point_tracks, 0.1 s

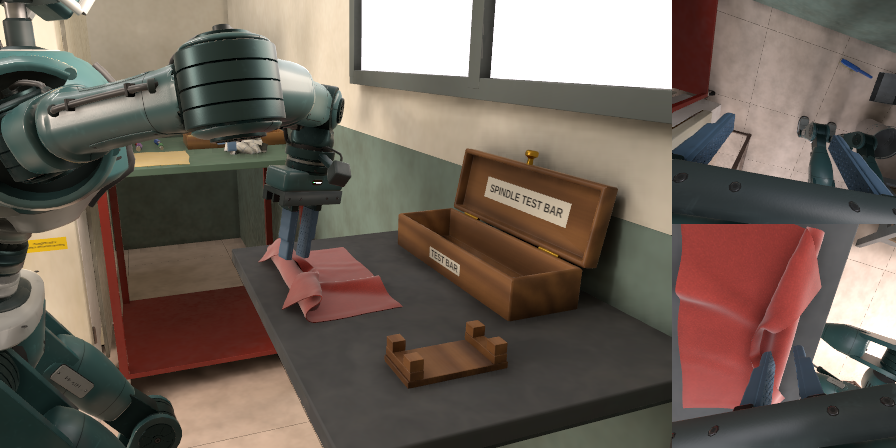R -60 38 827, -16 96 23, -70 5 -71, 23. L -270 -200 1388, 1 96 29, 39 26 -88, 110. Base. Camera 328, -1 -96 -29
0: (306.4, 168.3, 0.799)
1: (304.8, 247.4, 0.842)
2: (282.5, 249.9, 0.811)
10: (222.1, 91.6, 1.353)
11: (231.3, 145.3, 1.331)
12: (219.6, 138.2, 1.445)
base: (0.000, 0.000, 0.000)

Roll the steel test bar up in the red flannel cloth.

0: (301.5, 167.9, 0.797)
1: (297.8, 246.6, 0.842)
2: (276.8, 250.2, 0.805)
10: (222.1, 91.7, 1.353)
11: (231.3, 145.3, 1.331)
12: (219.6, 138.2, 1.445)
